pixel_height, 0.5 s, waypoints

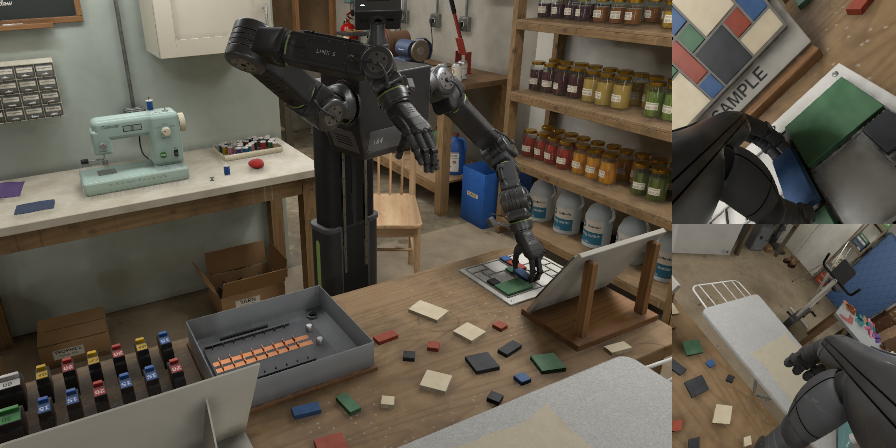R 150 376 1154, 0 100 0, 62 0 -78, 81, tips 13 -10 103, 18 89 104, 3 90 105, -11 90 102, -24 88 86. L 494 808 1455, -5 99 11, -45 -12 89, 52, tips 13 -7 105, 20 -72 106, 5 -72 105, -8 -36 47, -19 -35 42. Base. Camera 837, -1 41 91, 100 3 0

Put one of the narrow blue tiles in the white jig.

R415159461500500500500 L523272028500500500507t500503500i500496500m500496500r500500500l500500500
